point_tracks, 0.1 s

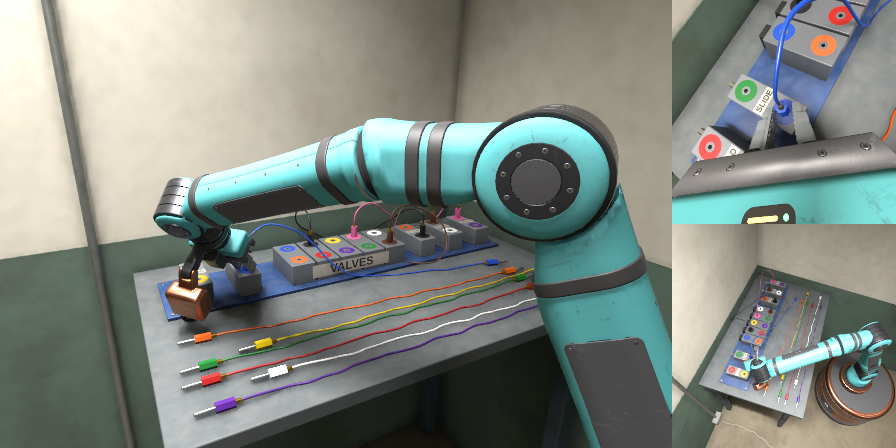R -192 83 927, 26 49 83, 92 13 -37, 24. Base. Camera 452, 0 -95 -32
0: (214.9, 236.2, 0.828)
1: (234.1, 261.3, 0.935)
2: (252.0, 264.7, 0.919)
base: (0.000, 0.000, 0.000)

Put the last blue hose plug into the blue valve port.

0: (214.3, 235.8, 0.826)
1: (232.7, 260.7, 0.935)
2: (252.7, 264.4, 0.917)
